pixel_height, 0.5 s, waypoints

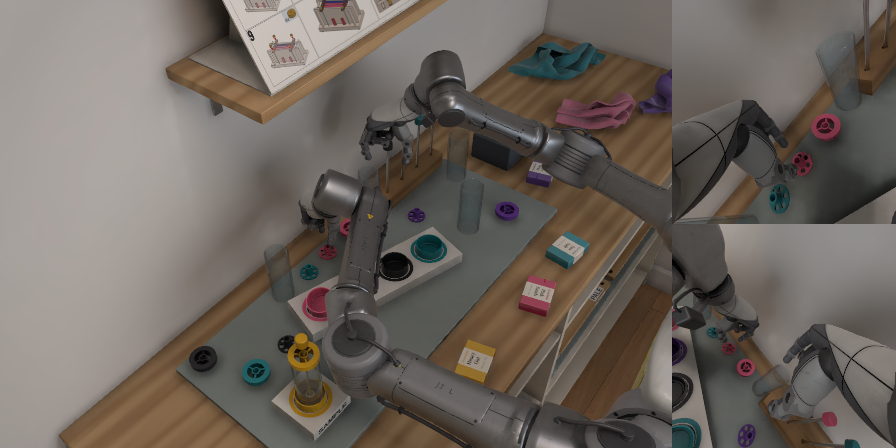R 55 869 1103, 0 100 0, -94 0 33, 43, tips 12 10 134, 17 91 135, 7 47 80, -11 43 71. L -84 1010 1021, 1 100 -1, 48 -1 -88, 16, tips 15 -27 134, 17 -72 135, 7 -47 80, -11 -43 72. Base. Camera 1084, -4 69 72, 100 6 0

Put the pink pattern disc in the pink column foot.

R385156215500500500499t500500500i500500500m500500500r500500500 L325238058501497501499t500499500i500499500m500500500r500500499 B500500500
